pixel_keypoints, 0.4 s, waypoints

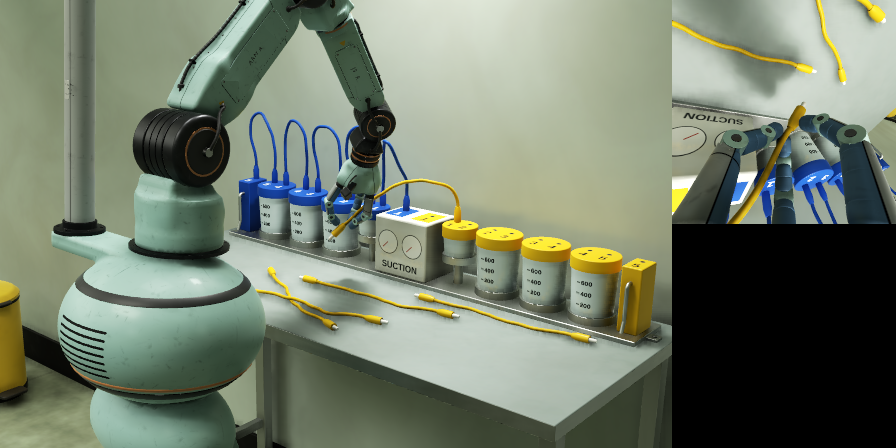R 30 -8 2015, -19 82 54, -62 -53 58, 16, tips 0 -10 147, 24 14 146, -9 5 147. Base. Camera 676, 0 -96 -27

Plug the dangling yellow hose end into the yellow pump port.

R524426506514503503505492501t500500500i500500500m500500500
